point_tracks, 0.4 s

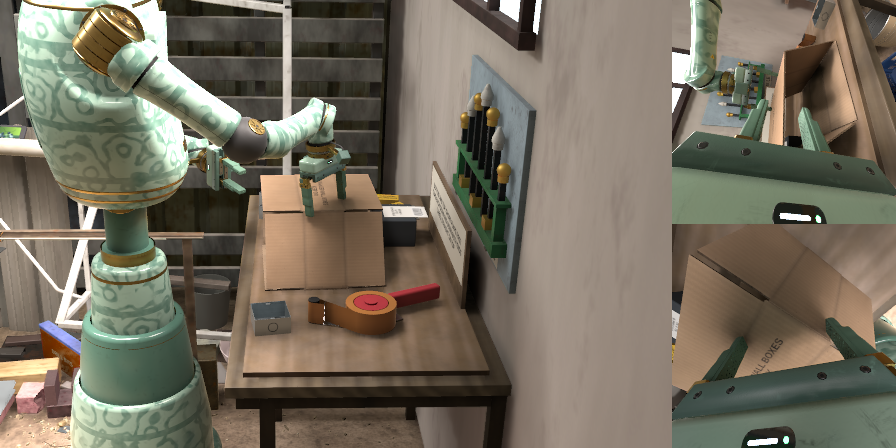R -24 -51 1987, 8 91 40, -62 36 -69, 110. L -242 -110 2118, 65 41 -64, -7 87 48, 44. Base. Camera 1693, 2 -92 -38
0: (320.4, 153.7, 1.939)
1: (341.8, 192.3, 2.032)
2: (307.2, 211.3, 1.942)
10: (212.6, 162.4, 2.195)
11: (238.9, 190.8, 2.134)
12: (239.2, 168.1, 2.103)
base: (0.000, 0.000, 0.000)

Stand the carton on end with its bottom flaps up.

0: (317.0, 153.2, 1.874)
1: (345.2, 190.0, 1.965)
2: (309.8, 213.8, 1.880)
10: (219.4, 165.8, 2.172)
11: (250.1, 188.8, 2.108)
12: (249.5, 164.8, 2.083)
